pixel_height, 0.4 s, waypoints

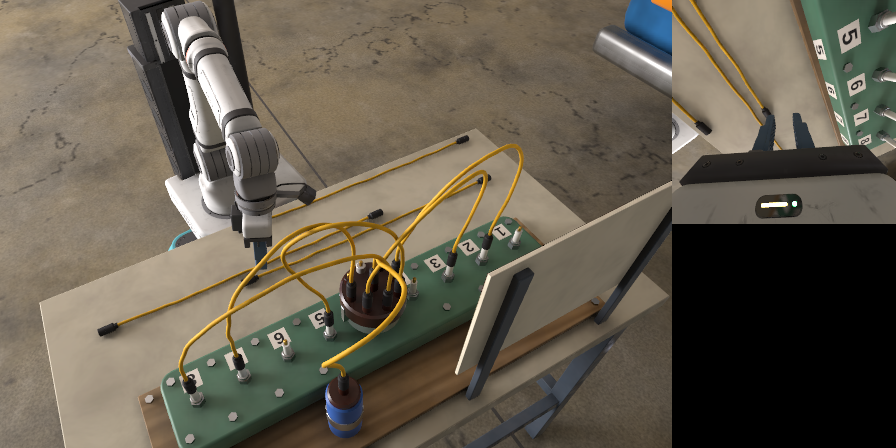R -161 754 575, -6 98 -17, 11 -16 -98, 25. Base. Camera 867, -2 76 65, 100 3 0

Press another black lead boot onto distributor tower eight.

R247262069502468538500 B500500500
